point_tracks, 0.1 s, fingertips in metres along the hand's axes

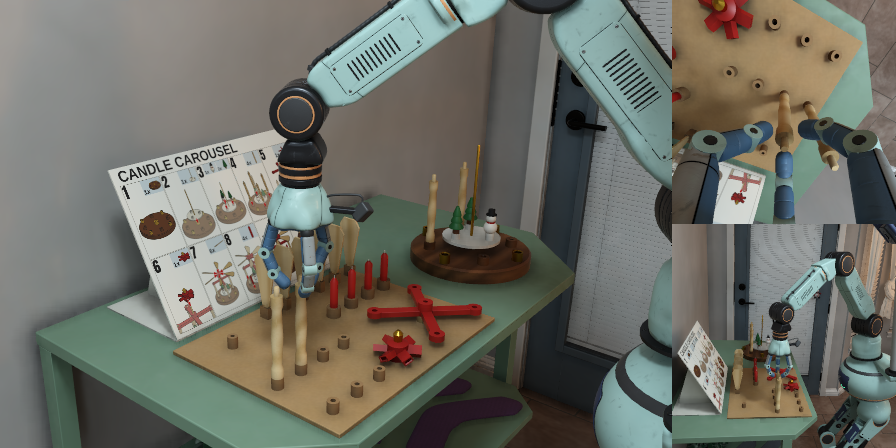R -52 82 1086, -2 94 35, -69 24 -68, 29, tips 0 -21 146, 21 12 146, -19 11 146. Base. Camera 1436, 2 -94 -35
0: (299.3, 201.4, 1.044)
1: (311.2, 275.2, 1.102)
2: (286.9, 285.0, 1.069)
3 thumb: (0.000, -0.021, 0.146)
4 index: (0.021, 0.012, 0.146)
5 middle: (-0.019, 0.011, 0.146)
base: (0.000, 0.000, 0.000)

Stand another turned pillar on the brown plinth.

0: (299.4, 207.2, 1.047)
1: (309.3, 281.2, 1.103)
2: (288.8, 289.7, 1.074)
3 thumb: (0.000, -0.016, 0.146)
4 index: (0.018, 0.010, 0.146)
5 middle: (-0.015, 0.009, 0.146)
